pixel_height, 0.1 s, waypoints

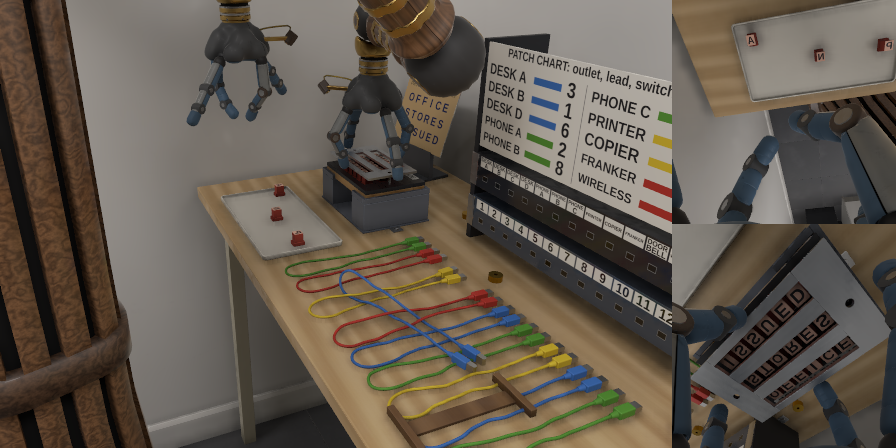R 76 427 1273, 0 100 -1, 91 0 41, 106, tips 0 -63 179, 116 0 177, 0 63 179, -116 0 177. L -196 325 1265, 0 100 0, 86 0 -51, 22, tips 0 21 179, 146 0 158, 0 -21 179, -146 0 157. Camera 550, 0 42 91, 100 0 0

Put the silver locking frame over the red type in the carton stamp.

R370157120500501500486t500511498i500500500m500483497r500500500 L241111224500500500499t500499499i500500500m500500500r502500501
